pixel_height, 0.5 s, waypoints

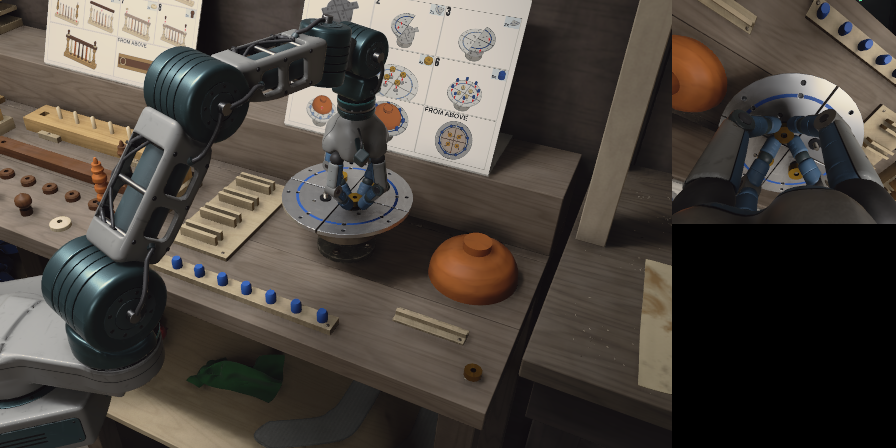R 33 650 951, 1 100 1, -75 0 66, 19, tips 0 -19 157, 19 0 156, 0 20 157, -19 0 157. Base. Camera 786, 0 60 80, 100 0 0

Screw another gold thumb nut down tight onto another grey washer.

R353196133500629501485t500512494i484500492m500480490r518500491 B500500500
